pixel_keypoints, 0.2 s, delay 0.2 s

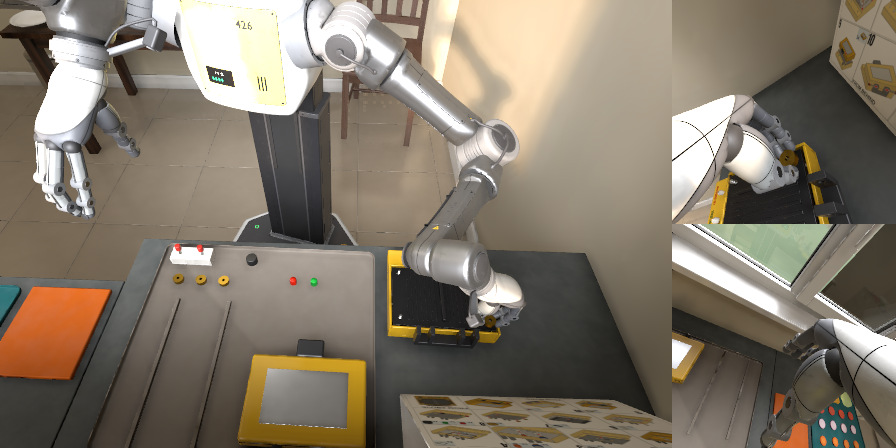R -318 -66 567, 0 64 77, -30 74 -61, 104, tips 9 -10 133, 25 112 135, 7 113 135, -11 113 131. L 321 197 831, 1 64 77, -99 11 -8, 18, tips 15 -32 135, 26 -66 136, 7 -66 136, -11 -45 64. Base. Camera 836, 0 -64 -77

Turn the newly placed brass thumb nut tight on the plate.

R232320500 L671596500648641502658640498t500495499i499503499m500502499r500500501 B500500500
